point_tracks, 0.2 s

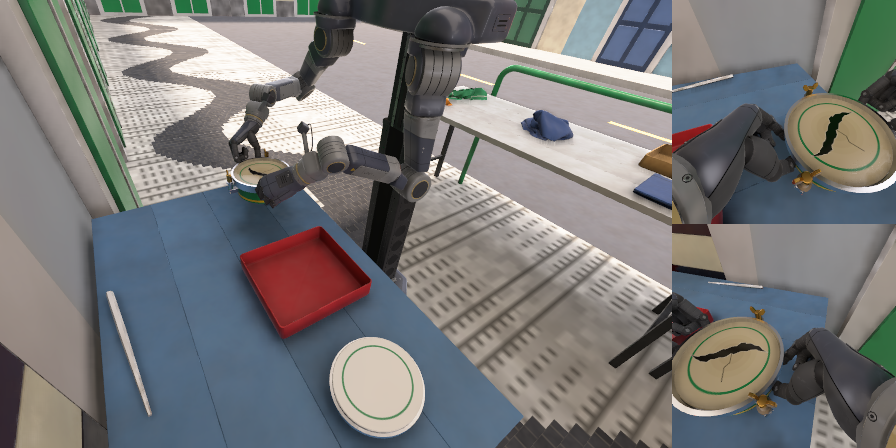R -268 -182 944, 26 95 17, -83 31 -46, 16, tips 13 25 124, 15 68 125, 6 44 72, -10 41 65, -22 40 59. L -181 -84 838, -33 28 90, 87 -26 41, 16, tips 13 -25 124, 15 -68 125, 6 -44 73, -10 -40 65, -21 -39 58. Base. Camera 577, 7 -77 -64
0: (237.0, 125.9, 0.923)
1: (254.7, 163.4, 0.952)
2: (243.5, 166.0, 0.936)
3: (0.013, 0.025, 0.124)
4: (0.015, 0.068, 0.125)
5: (0.006, 0.044, 0.072)
6: (-0.010, 0.041, 0.065)
7: (-0.022, 0.040, 0.059)
10: (276.6, 174.4, 0.730)
11: (275.9, 191.3, 0.845)
12: (263.4, 194.2, 0.830)
13: (0.013, -0.025, 0.124)
14: (0.015, -0.068, 0.125)
15: (0.006, -0.044, 0.073)
16: (-0.010, -0.040, 0.065)
17: (-0.021, -0.039, 0.058)
base: (0.000, 0.000, 0.000)

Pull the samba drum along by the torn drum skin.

0: (239.0, 131.6, 0.938)
1: (256.2, 168.4, 0.967)
2: (245.5, 170.9, 0.951)
3: (0.016, 0.025, 0.125)
4: (0.015, 0.068, 0.126)
7: (-0.021, 0.040, 0.059)
10: (278.4, 180.3, 0.744)
11: (277.4, 196.1, 0.860)
12: (265.2, 199.1, 0.845)
13: (0.016, -0.026, 0.124)
14: (0.016, -0.068, 0.125)
16: (-0.010, -0.041, 0.065)
